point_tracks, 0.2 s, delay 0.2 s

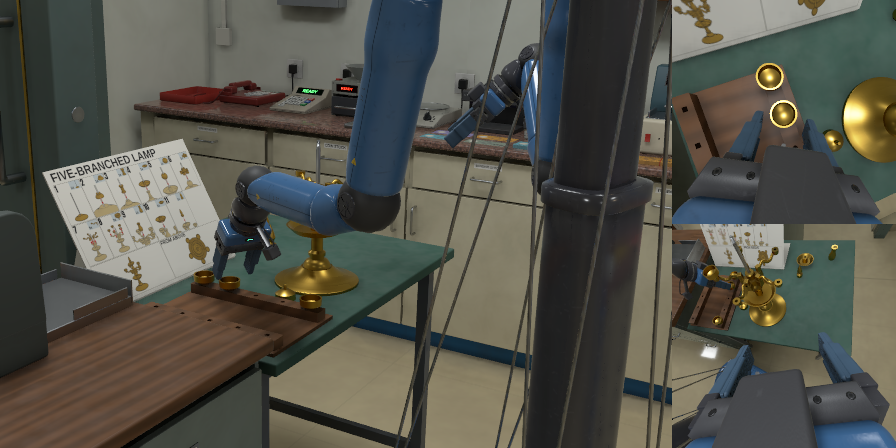R 250 -188 1883, -70 63 33, 20 -27 94, 94. L -204 88 1780, -27 71 66, 86 -13 49, 58. Base. Camera 673, 2 -96 -28
0: (496.7, 95.3, 1.844)
1: (451.3, 138.8, 1.830)
2: (455.2, 129.1, 1.937)
10: (244.6, 224.7, 1.701)
11: (250.2, 264.1, 1.799)
12: (214.5, 270.1, 1.761)
base: (0.000, 0.000, 0.000)

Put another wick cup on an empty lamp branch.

0: (496.7, 95.4, 1.844)
1: (451.3, 138.8, 1.830)
2: (455.1, 129.1, 1.937)
10: (240.8, 236.6, 1.723)
11: (246.6, 274.9, 1.821)
12: (211.2, 281.1, 1.783)
